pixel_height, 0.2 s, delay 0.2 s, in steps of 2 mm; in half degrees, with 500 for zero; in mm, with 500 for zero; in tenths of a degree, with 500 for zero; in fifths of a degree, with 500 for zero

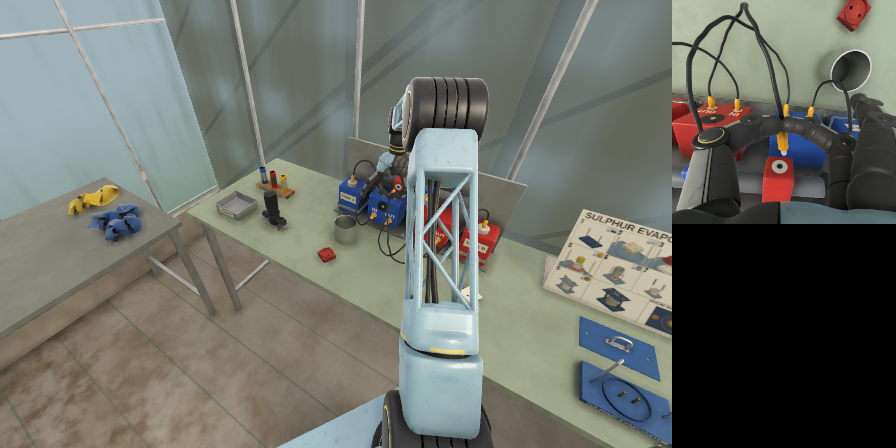R 200 624 875, -3 100 -7, -87 1 50, 0, tips 0 -14 158, 30 94 176, 0 7 161, -30 95 176. Base. Head -23 41. Camera 1705, 0 65 76, 100 0 0

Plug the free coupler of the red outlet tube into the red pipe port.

R389195539501500500500t500522483i500501500m500465469r500500500 B500500500
